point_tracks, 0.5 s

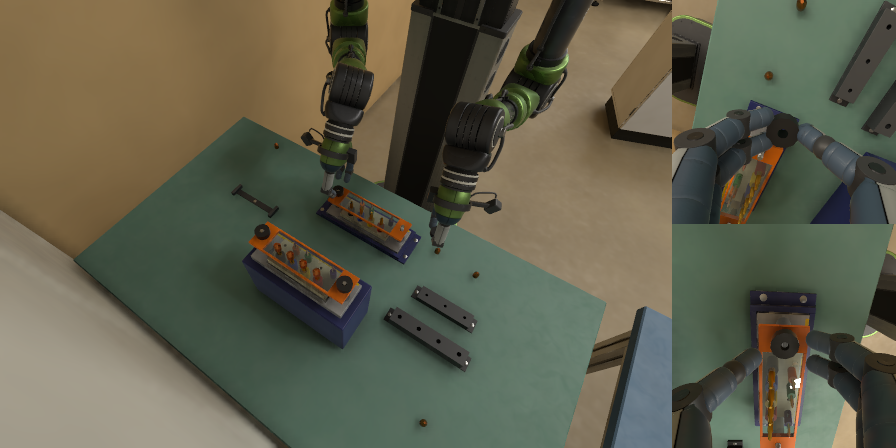R 4 -95 830, 3 50 86, 45 -78 44, 37, tips 0 -28 146, 12 27 147, -12 26 147. L 212 15 727, 3 51 86, -30 83 -48, 18, tips 0 19 145, 12 -17 147, -12 -16 146. Base. Camera 763, -2 -53 -85
0: (334.9, 148.4, 0.726)
1: (331.2, 191.9, 0.817)
2: (341.8, 174.4, 0.842)
3: (0.000, -0.028, 0.146)
4: (0.012, 0.027, 0.147)
5: (-0.012, 0.026, 0.147)
10: (451.3, 197.1, 0.624)
11: (435.1, 237.9, 0.718)
12: (438.0, 222.6, 0.736)
13: (0.000, 0.019, 0.145)
14: (0.012, -0.017, 0.147)
15: (-0.012, -0.016, 0.146)
base: (0.000, 0.000, 0.000)

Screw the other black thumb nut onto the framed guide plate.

0: (334.9, 148.5, 0.727)
1: (331.1, 192.1, 0.818)
2: (341.8, 174.5, 0.843)
10: (414.1, 177.8, 0.646)
11: (402.7, 216.3, 0.744)
12: (406.7, 208.1, 0.755)
13: (0.000, 0.010, 0.142)
14: (0.012, -0.009, 0.144)
15: (-0.012, -0.009, 0.144)
